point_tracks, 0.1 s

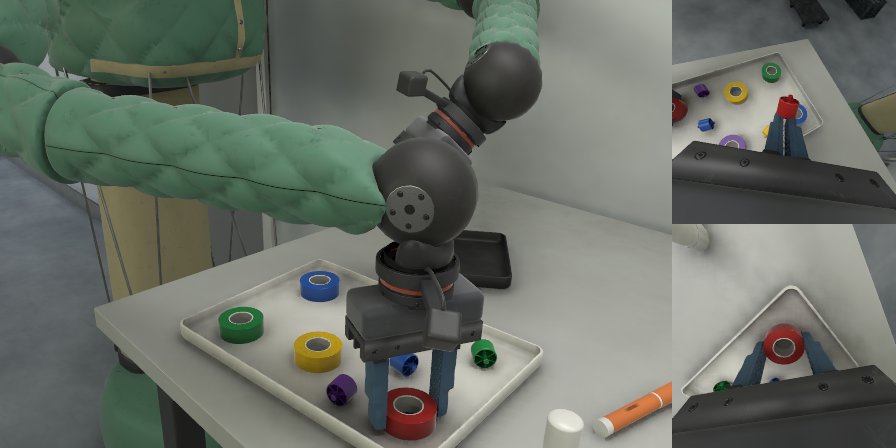R 67 168 572, -1 93 37, -95 11 -30, 51. L 43 -17 738, -70 70 16, -15 -37 92, 5. Camera 392, 0 -93 -37
0: (414.5, 289.4, 0.527)
1: (441.4, 397.2, 0.582)
2: (371.7, 412.5, 0.561)
10: (444.5, 136.2, 0.719)
11: (369.2, 204.9, 0.749)
12: (373.5, 212.0, 0.727)

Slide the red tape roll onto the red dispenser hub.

0: (415.1, 283.6, 0.525)
1: (437.5, 393.5, 0.578)
2: (377.3, 406.6, 0.560)
10: (444.7, 136.4, 0.719)
11: (369.8, 205.6, 0.747)
12: (373.3, 211.5, 0.729)
